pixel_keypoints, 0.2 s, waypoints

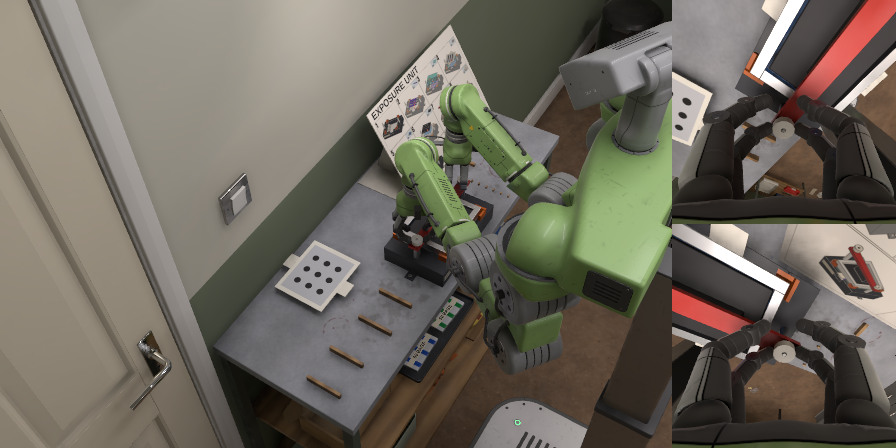R 300 -113 1965, 8 64 76, 11 -76 64, 27, tips 18 -22 147, 18 21 146, -18 20 146, -18 -19 146. L 191 21 1862, 8 65 76, 100 -4 -7, 26, tips 19 21 147, 18 -21 147, -18 -20 146, -18 19 146. Base. Camera 1562, -7 -64 -76

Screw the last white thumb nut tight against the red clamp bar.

R620380499619445497616421501t500495500i500505500m500500498r500501498 L578460500590508501566513498t500504500i500495500m500501498r500501498 B500500500
